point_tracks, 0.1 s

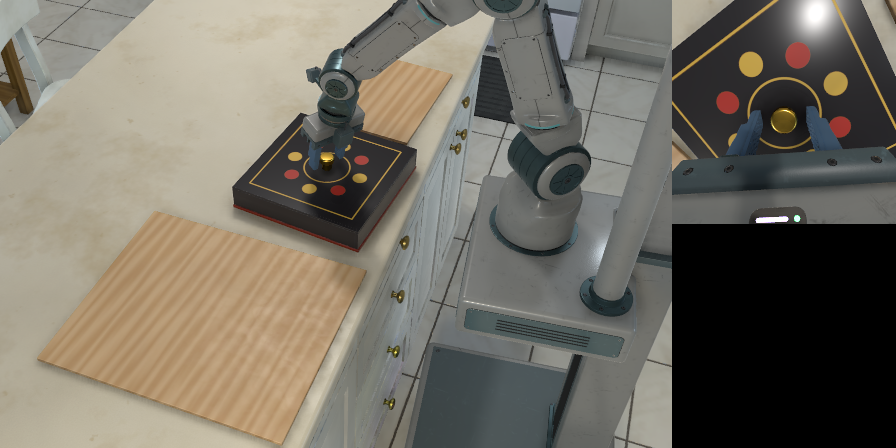R -18 -131 1600, -13 57 81, 82 -39 41, 50. Base. Camera 1096, 0 -72 -69
0: (333.9, 114.1, 1.503)
1: (310.9, 162.4, 1.586)
2: (340.6, 149.5, 1.615)
base: (0.000, 0.000, 0.000)

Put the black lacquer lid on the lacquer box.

0: (335.5, 99.7, 1.482)
1: (312.6, 150.2, 1.564)
2: (342.7, 137.3, 1.593)
